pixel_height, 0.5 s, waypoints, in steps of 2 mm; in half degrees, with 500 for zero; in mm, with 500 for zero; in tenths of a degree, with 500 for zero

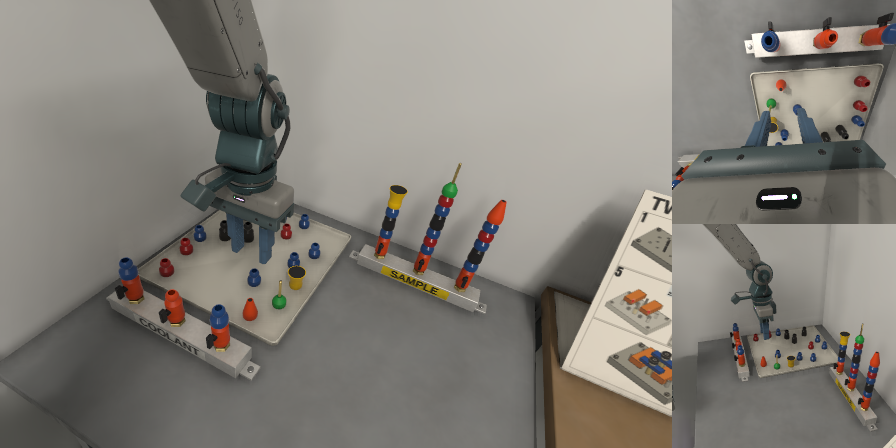R -77 369 408, 1 100 3, -92 0 39, 38. Base. Camera 1335, 8 60 80, 99 -14 0

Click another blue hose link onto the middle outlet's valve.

R294209457511500494500 B500500500
